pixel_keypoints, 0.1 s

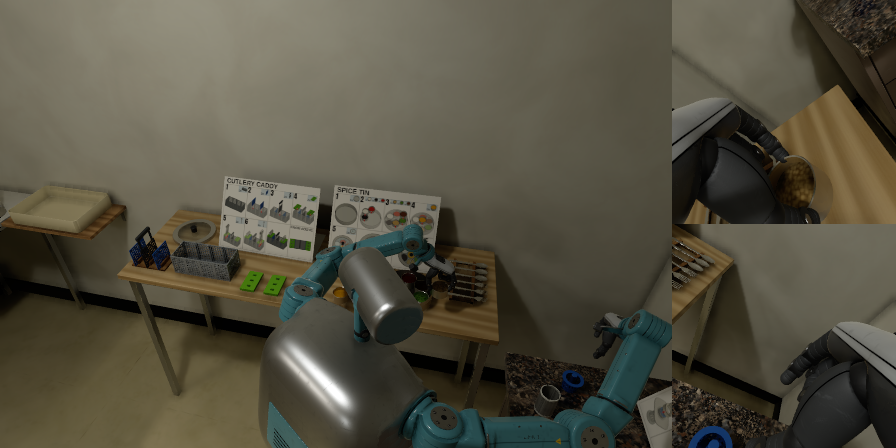R 697 318 1193, -14 75 64, 44 -53 72, 39, tips 15 9 124, 15 84 126, 6 44 74. L 352 212 1514, 3 81 59, -100 -1 7, 33, tips 15 -14 125, 16 -80 125, 6 -44 63. Base. Camera 1194, -2 -81 -59

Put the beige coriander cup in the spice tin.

R783634500758691498759663502t500499500i500501500m500500500 L589552510581591510591592509t501488499i501512499m500500500
